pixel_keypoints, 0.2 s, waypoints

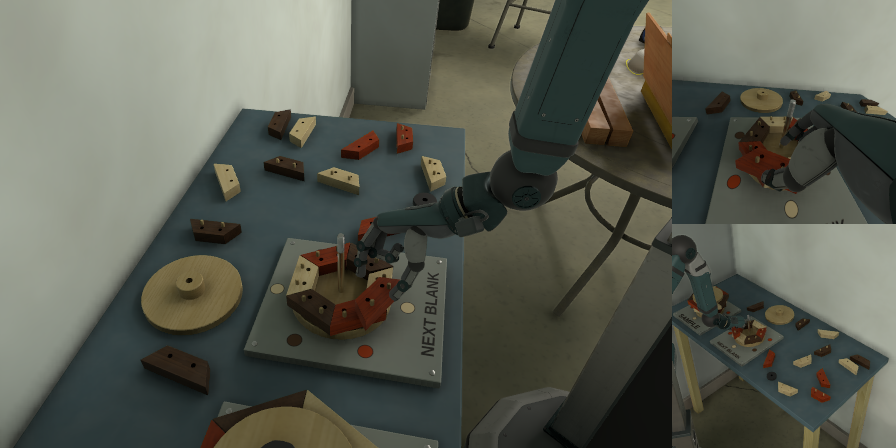R 61 78 716, -34 89 31, -74 -46 49, 29, tips 16 16 125, 15 77 126, 7 44 67. Base. Camera 631, -1 -75 -66

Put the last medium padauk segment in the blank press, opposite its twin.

R577427519560551535531522533t499500500m500500506 B500500500
